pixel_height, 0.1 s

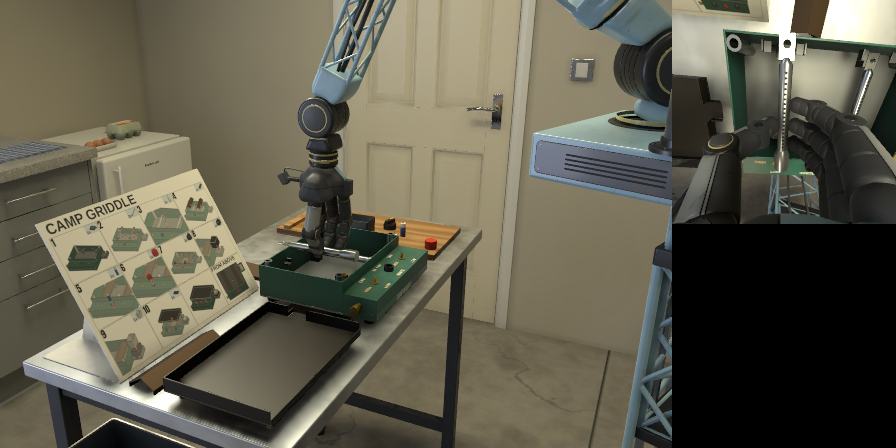R -31 489 1272, -2 100 2, 43 -1 90, 10, tips 0 -18 175, 30 15 178, 0 15 178, -30 16 178. Base. Camera 611, 0 33 94, 100 1 0

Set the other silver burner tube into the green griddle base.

R321248115499500500490t500512496i500493498m500493497r500494497 B500500500
